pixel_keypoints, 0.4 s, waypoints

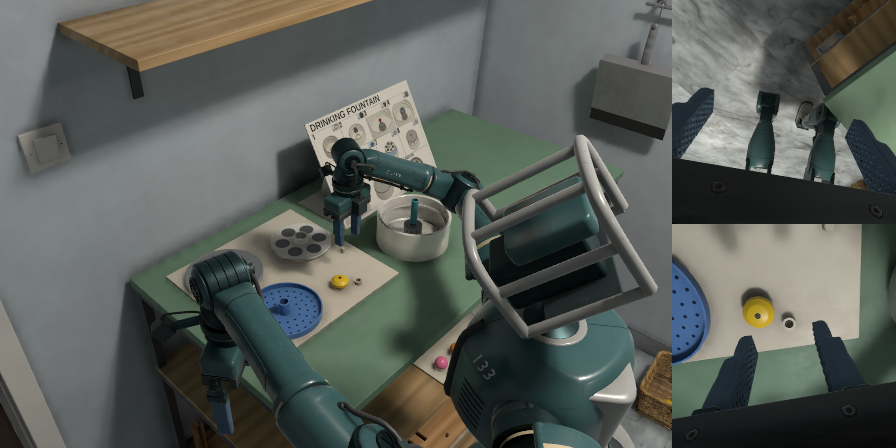R 26 25 1389, 0 81 58, 65 -44 61, 47. L -141 239 862, 0 81 58, 15 -58 80, 110. Base. Camera 964, 0 -81 -58

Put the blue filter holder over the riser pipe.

R463501453458580451470554460 L393658500 B500500500
